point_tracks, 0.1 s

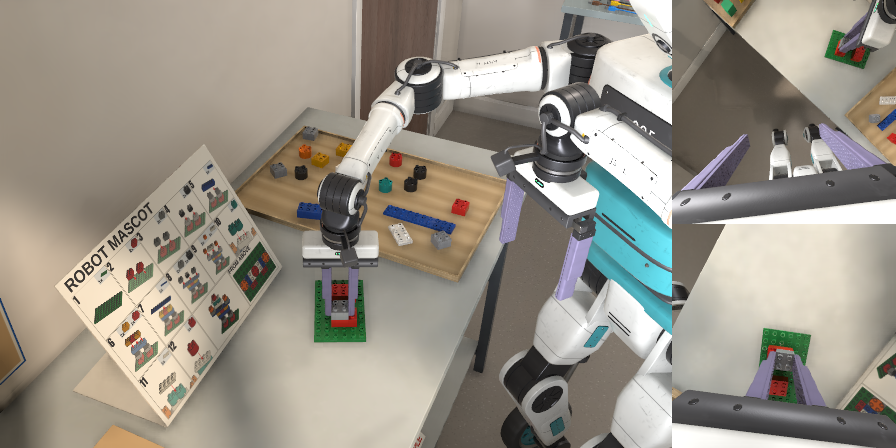R 7 153 1337, 0 78 63, -100 0 -1, 30. L 299 56 1085, 0 78 63, -42 -57 71, 128. Base. Camera 1001, 0 -78 -63
0: (339.2, 257.1, 1.262)
1: (352.4, 305.7, 1.338)
2: (325.2, 305.8, 1.337)
10: (548.8, 196.2, 1.010)
11: (505.3, 232.0, 1.138)
12: (566.1, 291.7, 1.033)
base: (0.000, 0.000, 0.000)

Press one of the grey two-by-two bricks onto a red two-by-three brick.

0: (339.2, 257.2, 1.262)
1: (356.2, 305.7, 1.338)
2: (321.4, 305.9, 1.337)
10: (548.9, 195.9, 1.010)
11: (505.4, 231.7, 1.138)
12: (566.2, 291.5, 1.033)
